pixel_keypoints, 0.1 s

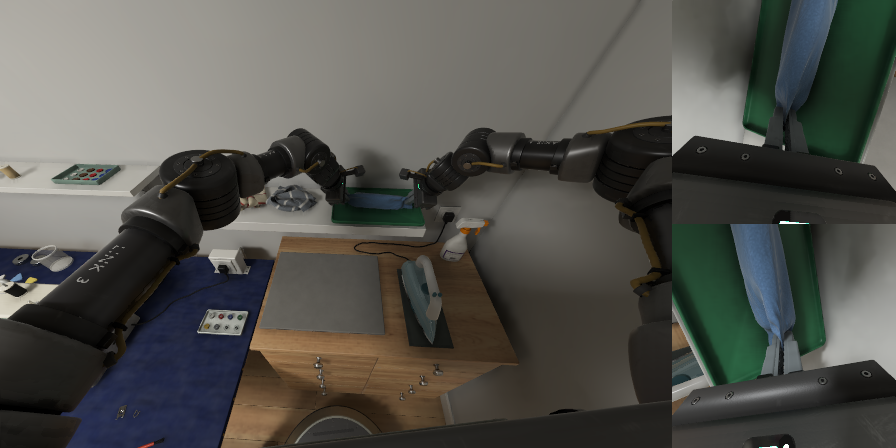R 246 -81 756, -18 24 95, 5 -97 25, 3. L 34 -92 765, 35 25 90, -5 97 -25, 5. Base. Head -5 45. Camera 1644, 0 -71 -71

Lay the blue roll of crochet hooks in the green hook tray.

R592441499572474492571460499 L496436498509465495509459494 B500500500
